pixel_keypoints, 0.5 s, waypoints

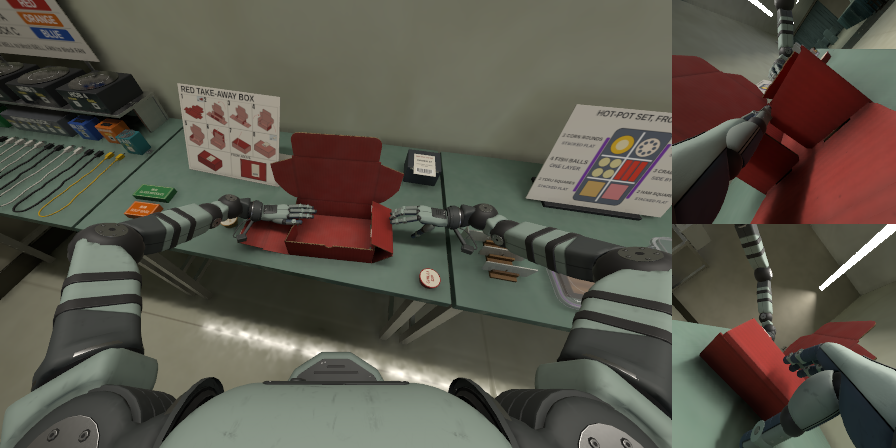R 199 12 657, -65 37 67, -75 -46 -47, 81, tips 13 -10 103, 18 89 104, 3 90 106, -11 90 102. L -136 7 737, 48 46 75, -87 35 34, 23, tips 39 -89 62, 22 -120 81, 3 -129 85, -14 -120 83. Base. Head 0 54. Camera 1431, 0 -59 -81

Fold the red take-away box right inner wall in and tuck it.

R586485532555517523537493514t500500501i500500500m500500500r500499500 L433476508454507504462501509t502501500i500500500m500501500r499500500 B500500500
